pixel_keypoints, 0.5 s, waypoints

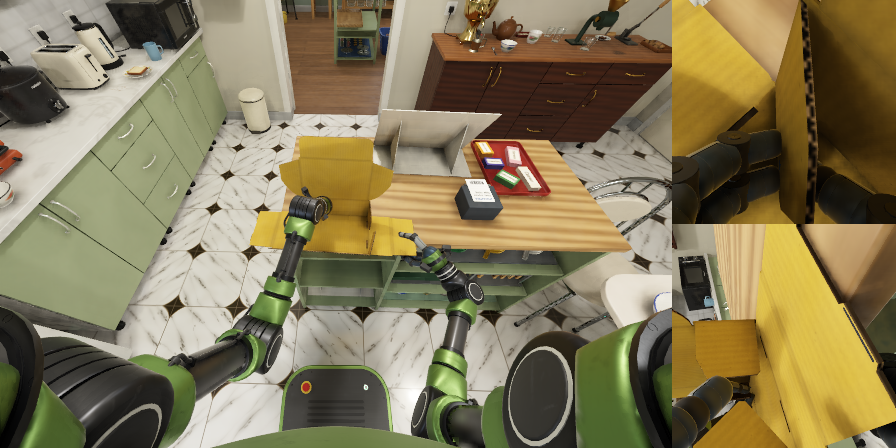R 229 67 837, -60 -38 70, 22 76 61, 59, tips 0 -39 145, 12 38 147, -12 37 146. L -89 -26 909, -28 21 94, 79 -50 35, 0, tips 0 6 144, 12 -8 145, -12 -7 144. Base. Head 0 54. Camera 746, 0 -58 -81

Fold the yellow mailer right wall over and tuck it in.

R598549495565511495566536496t500500500i500500500m500500500 L482479517478490515474494515t500470480i500523488m500525488 B500500500
